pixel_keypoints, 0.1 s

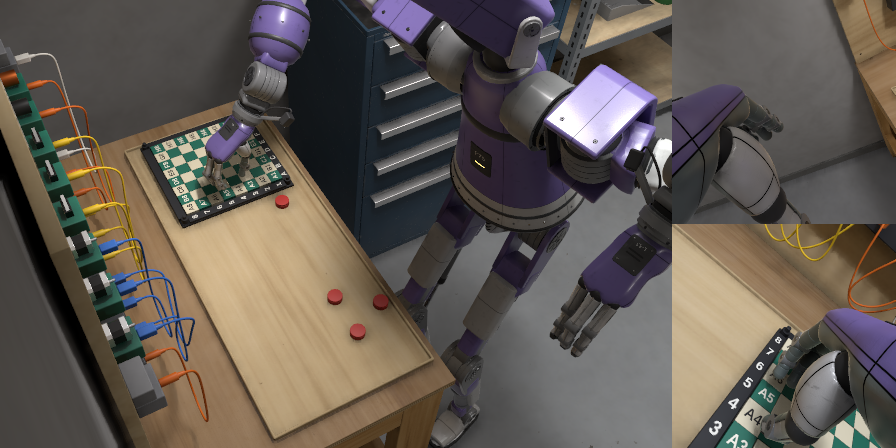R -221 -100 1615, -3 64 77, -80 45 -40, 36, tips 15 21 125, 24 72 125, 6 72 126, -10 40 67. L 328 111 987, -2 63 78, 76 -49 42, 96, tips 15 12 123, 21 -106 124, 4 -106 125, -13 -107 122. Base. Camera 1260, 2 -63 -77

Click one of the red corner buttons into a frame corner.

R405372497418422499401445494t500500500i501500501m500500500r500500500 L780542499778591499722662499
